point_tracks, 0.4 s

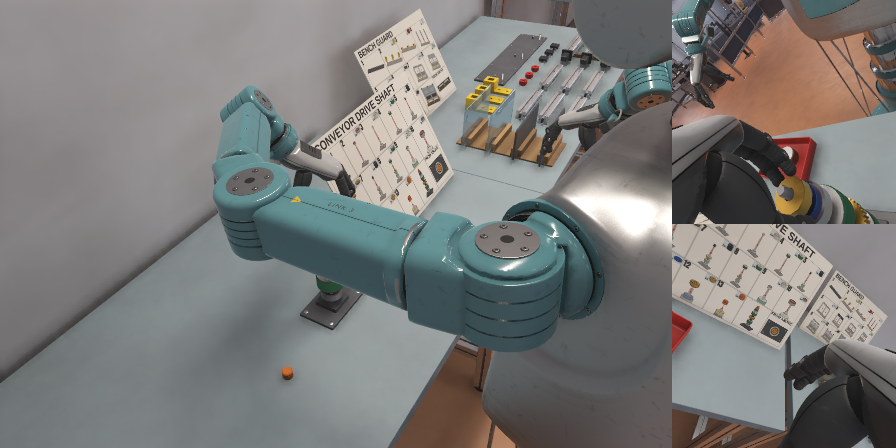R 468 -128 1147, 6 79 61, -54 -49 69, 96, tips 15 -12 123, 21 106 124, 4 106 125. L -21 -26 1020, 6 79 61, -99 12 -5, 39, tips 15 -19 124, 24 -74 125, 6 -73 125. Base. Camera 844, -6 -79 -61
0: (580.1, 104.8, 1.074)
1: (592.6, 171.9, 1.107)
2: (545.3, 148.0, 1.187)
3: (0.015, -0.012, 0.123)
4: (0.021, 0.106, 0.124)
5: (0.004, 0.106, 0.125)
10: (317.6, 150.3, 0.947)
11: (306.6, 210.5, 1.018)
12: (339.6, 206.5, 1.022)
13: (0.015, -0.019, 0.124)
14: (0.024, -0.074, 0.125)
15: (0.006, -0.073, 0.125)
base: (0.000, 0.000, 0.000)

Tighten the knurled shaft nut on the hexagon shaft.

0: (580.0, 105.0, 1.074)
1: (592.5, 172.0, 1.108)
2: (545.3, 148.1, 1.187)
10: (317.7, 150.8, 0.946)
11: (308.0, 214.6, 1.009)
12: (337.7, 203.4, 1.031)
13: (0.015, -0.018, 0.124)
15: (0.006, -0.074, 0.125)
